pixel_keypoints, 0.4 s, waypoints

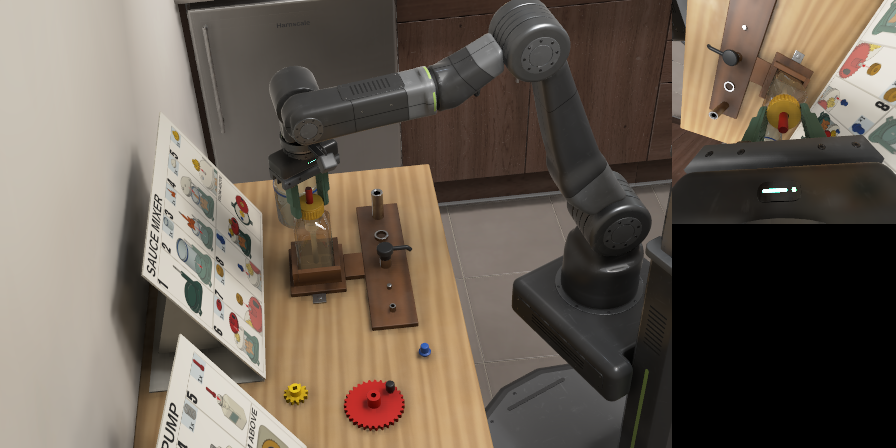R -45 -35 1739, 8 75 66, -81 43 -39, 45. Base. Camera 1278, -7 -75 -66

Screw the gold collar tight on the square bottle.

R466386500488471489458465512 B500500500
